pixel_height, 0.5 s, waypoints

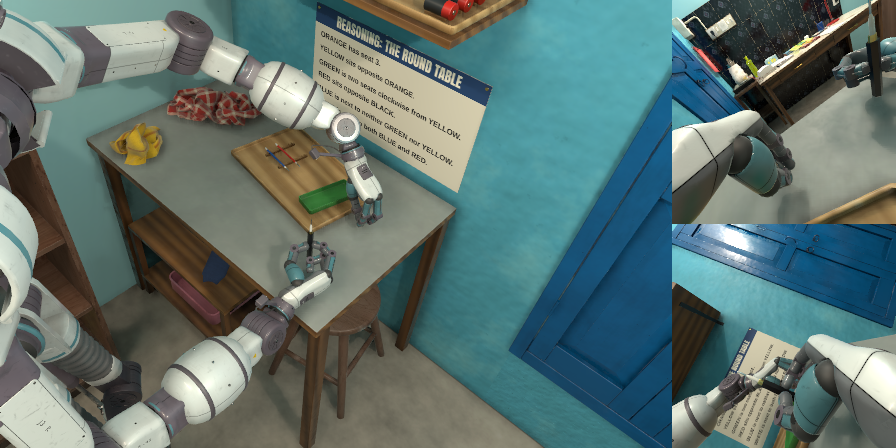R 20 1005 897, -6 -24 97, 100 -2 6, 0, tips 24 43 134, 27 69 136, 8 56 79. L 157 1060 1048, 5 100 -9, -65 10 75, 0, tips 21 -48 153, 34 -65 155, 9 -67 154. Base. Camera 1110, 6 72 69, 100 -8 0

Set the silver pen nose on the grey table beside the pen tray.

R310242105500500500500t500510496i502489492m500500500 L360221033501499500500t501495499i498504498m500503500 B500500500
